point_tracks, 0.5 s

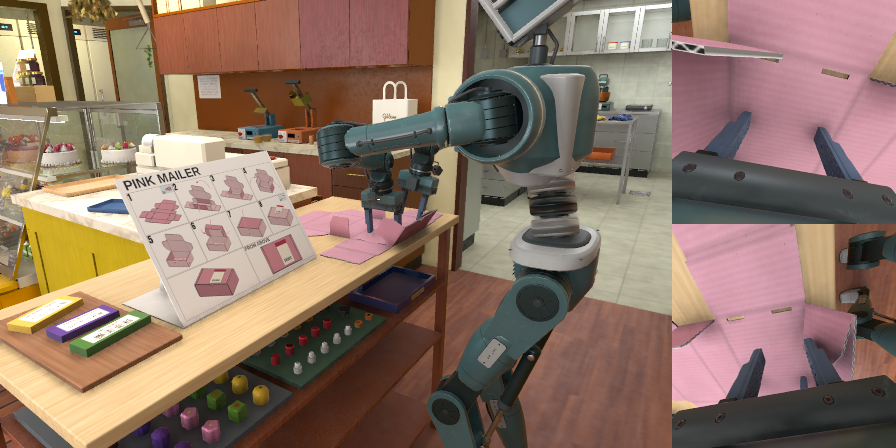R 222 -32 1389, -18 94 30, 81 31 -49, 50. L 138 20 1346, 9 92 39, -82 -16 56, 80. Base. Camera 430, -2 -96 -29
0: (418.6, 173.3, 1.354)
1: (398.9, 208.8, 1.407)
2: (419.9, 215.8, 1.372)
10: (380.5, 190.7, 1.299)
11: (367.9, 227.0, 1.374)
12: (398.2, 232.7, 1.318)
base: (0.000, 0.000, 0.000)

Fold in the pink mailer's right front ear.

0: (406.5, 174.2, 1.373)
1: (384.5, 209.0, 1.435)
2: (417.1, 217.5, 1.378)
10: (380.5, 195.2, 1.302)
11: (368.0, 231.0, 1.378)
12: (398.1, 237.0, 1.322)
